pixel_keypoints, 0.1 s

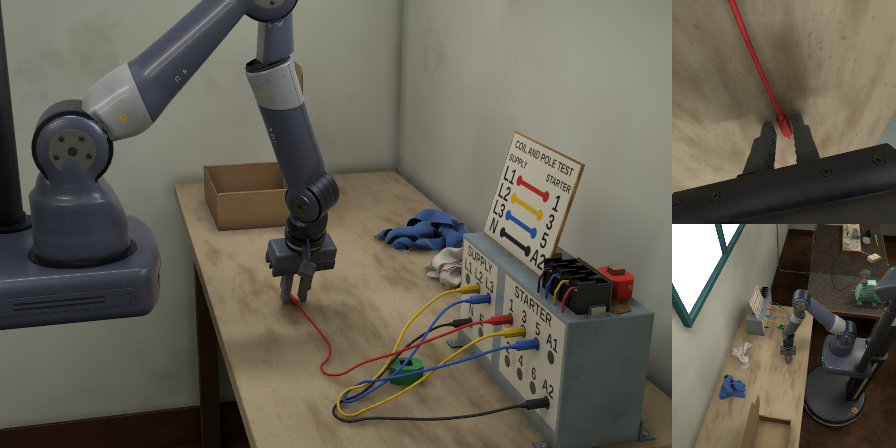R -75 126 1593, -16 77 62, -92 11 -38, 21. Base. Camera 643, 1 -95 -32

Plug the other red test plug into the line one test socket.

R467528500463603497452606502 B500500500
